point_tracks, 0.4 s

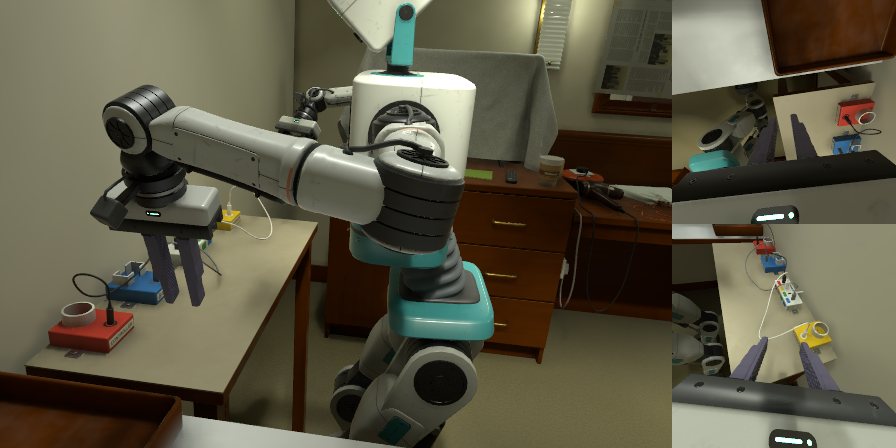R -177 -165 1513, -46 83 -33, -82 -24 52, 60. L -208 94 720, 0 80 60, -99 -9 13, 26. Base. Camera 527, 5 -94 -34
0: (293.6, 133.8, 1.553)
1: (284.2, 168.5, 1.492)
2: (263.2, 163.2, 1.533)
10: (166.2, 222.0, 0.648)
11: (167.5, 290.1, 0.723)
12: (199.3, 293.8, 0.717)
base: (0.000, 0.000, 0.000)

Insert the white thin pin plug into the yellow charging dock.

0: (303.2, 128.7, 1.544)
1: (294.3, 163.3, 1.483)
2: (272.8, 158.3, 1.524)
10: (166.1, 221.9, 0.648)
11: (167.4, 290.0, 0.723)
12: (199.3, 293.7, 0.717)
